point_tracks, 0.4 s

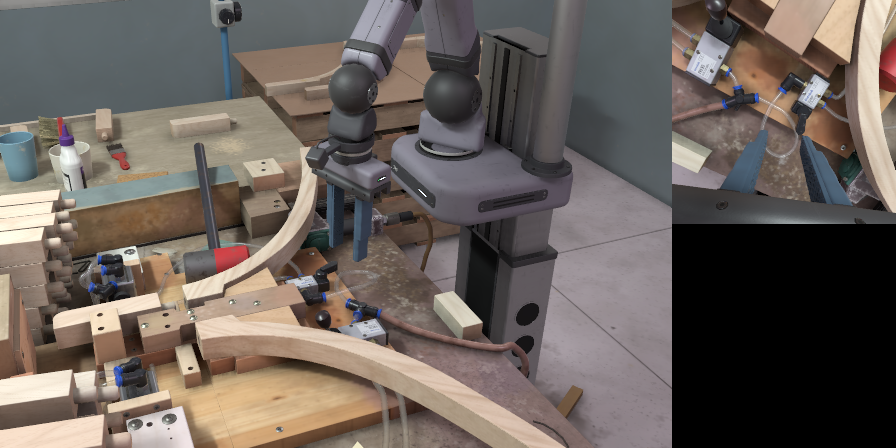R 20 36 1195, -2 85 53, -70 -39 60, 45. Camera 1530, 0 -88 -48
0: (349.1, 180.7, 1.131)
1: (361.2, 252.8, 1.176)
2: (333.5, 236.6, 1.215)

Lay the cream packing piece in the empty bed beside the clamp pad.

0: (393.8, 201.3, 1.091)
1: (403.7, 264.9, 1.162)
2: (366.0, 252.4, 1.178)
